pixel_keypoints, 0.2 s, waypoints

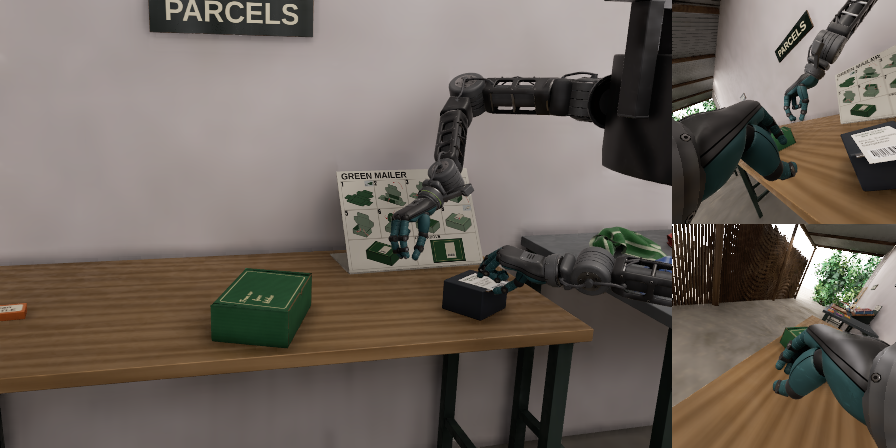R 170 68 1515, -9 99 -9, -84 -12 -53, 17, tips 15 31 125, 24 62 125, 6 64 125, -10 41 66. L 328 122 1401, -50 58 65, 70 71 -9, 19, tips 15 -22 124, 16 -69 125, 6 -43 74, -10 -40 66. Base. Camera 597, 3 -97 -25

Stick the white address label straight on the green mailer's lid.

R561462527558537524549533528t500505500i500495500m500496500r500500500 L711543522672589522664573521t500496499i500503499m500500500r500500500 B500500500
